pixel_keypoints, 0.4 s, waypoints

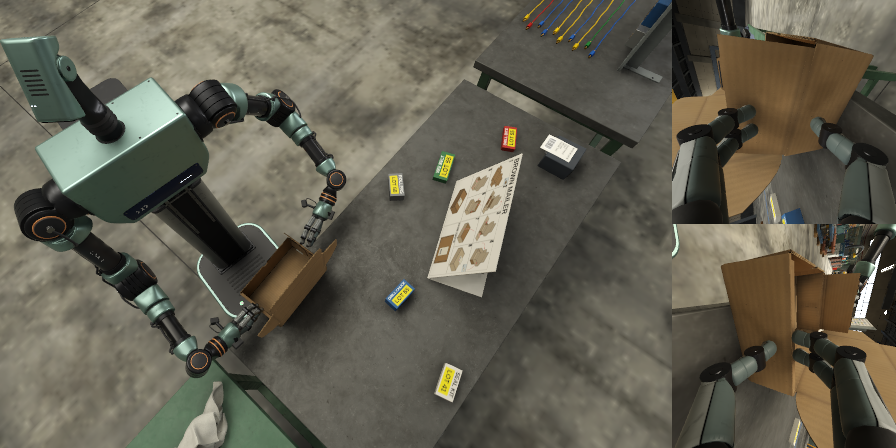R -262 292 1222, 60 -50 63, 19 -67 -71, 17, tips 0 -17 145, 12 16 146, -12 17 146. L -94 62 1281, -41 91 -2, 15 9 98, 59, tips 0 39 146, 12 -39 147, -12 -37 146. Base. Camera 2093, -6 -40 -91

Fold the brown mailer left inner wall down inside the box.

R393666503420632500421627509t500500500i500490497m500495499 L483497461478538496462545496t500500500i500500500m500500500 B500500500
